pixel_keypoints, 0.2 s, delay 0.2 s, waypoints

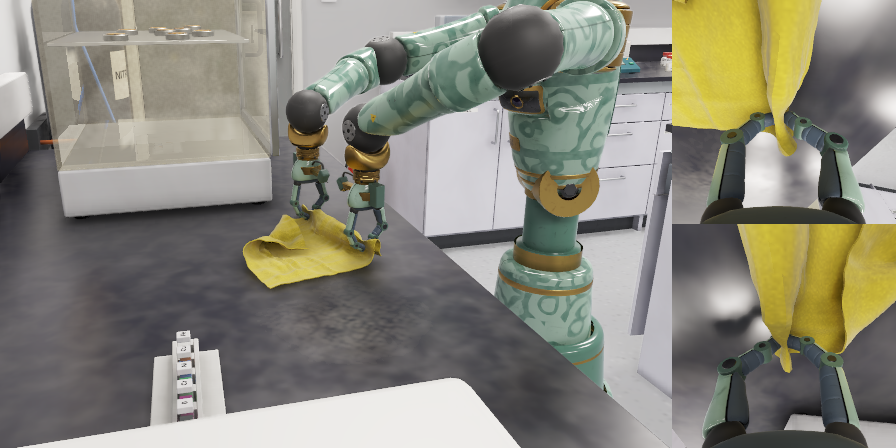R -45 -15 1048, 0 94 33, -86 17 -48, 0, tips 0 -6 94, 0 4 94. L 43 32 915, 1 94 33, 87 -17 47, 0, tips 0 4 93, 0 -6 94. Camera 355, 0 -94 -33

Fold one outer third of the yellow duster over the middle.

R477323480483433479472434483t500521485i500470472 L508349466515475465502477470t500480485i500529475
